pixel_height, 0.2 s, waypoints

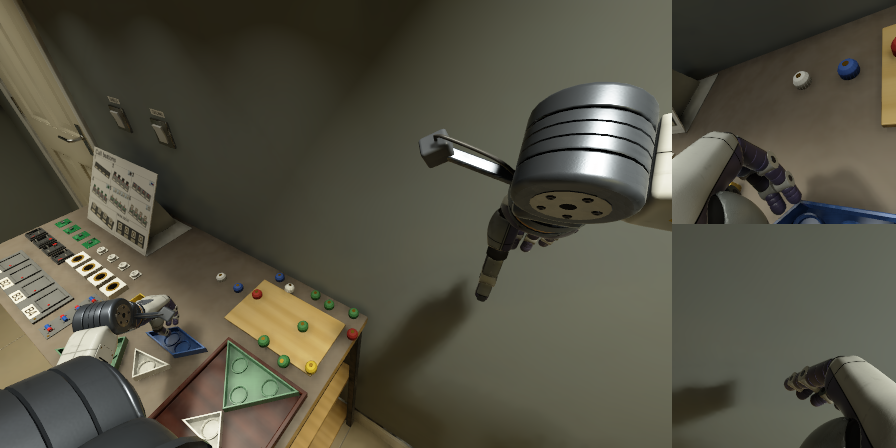R 211 284 276, 0 100 0, 59 0 81, 96, tips 15 -12 123, 21 106 124, 4 106 125, -13 107 122, -28 104 102. L -435 688 437, 2 100 1, 9 1 -100, 16, tips 15 -32 125, 24 -62 125, 6 -62 125, -10 -41 66, -22 -39 60. Base. Camera 751, 0 62 78, 100 0 0

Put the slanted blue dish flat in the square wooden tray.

R494261467 L167321051499486502501t500501500i500500500m501500500r500500500l500500500 B500500500
